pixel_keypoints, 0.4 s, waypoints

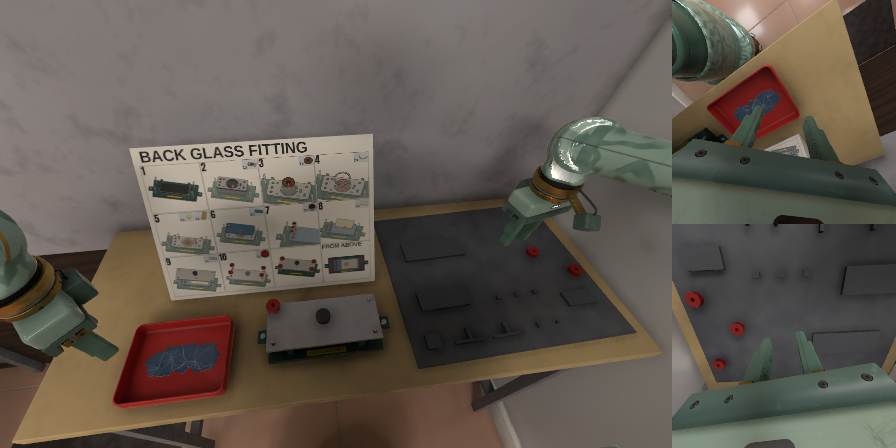R 360 24 580, -2 67 75, -94 24 -23, 33. L -347 162 416, 0 67 74, -79 -46 41, 56. Base. Head -7 49. Camera 548, 0 -66 -75

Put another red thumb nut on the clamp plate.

R739453569713510558694520560 L195606500249642501273691500 B500500500
